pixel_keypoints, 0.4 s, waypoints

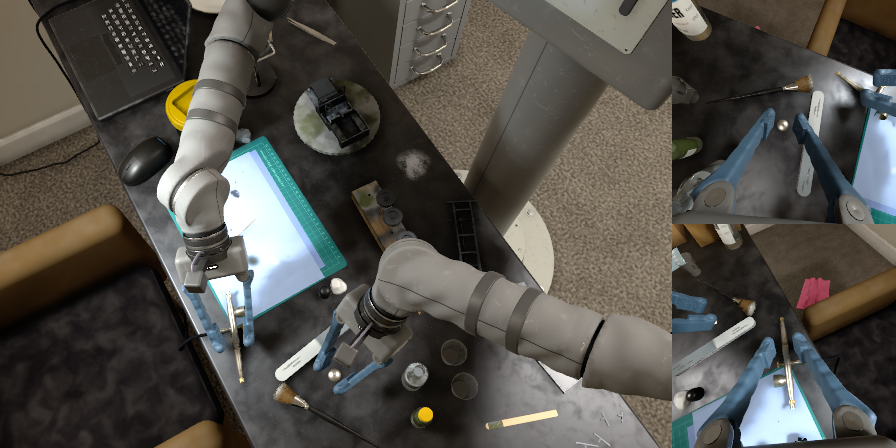R -161 178 926, 15 90 41, -98 20 -8, 28. L -3 228 905, -39 66 64, -67 -68 29, 30. Camera 955, 0 -39 -92

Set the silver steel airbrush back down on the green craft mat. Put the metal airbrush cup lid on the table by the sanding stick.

R384512432418617433386628433 L562611432506669426529708425
